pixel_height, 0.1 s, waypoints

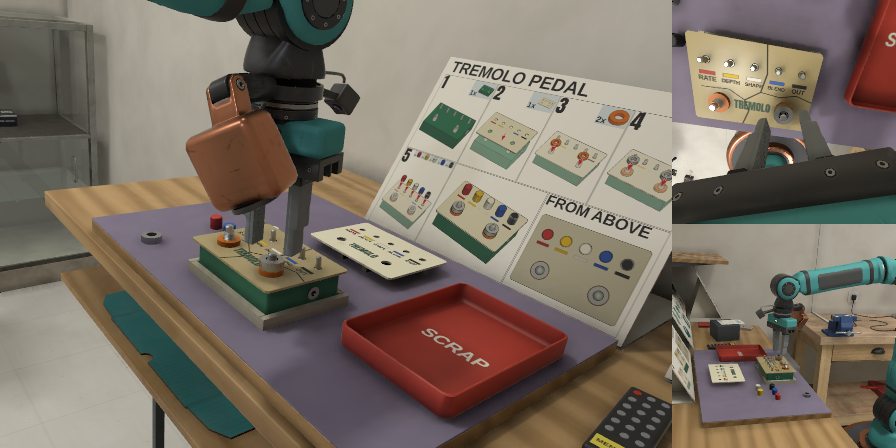R -39 214 537, 0 100 0, 89 0 -47, 35. Camera 312, 4 34 94, 99 -11 0

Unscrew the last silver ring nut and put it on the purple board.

R272239094500499500500
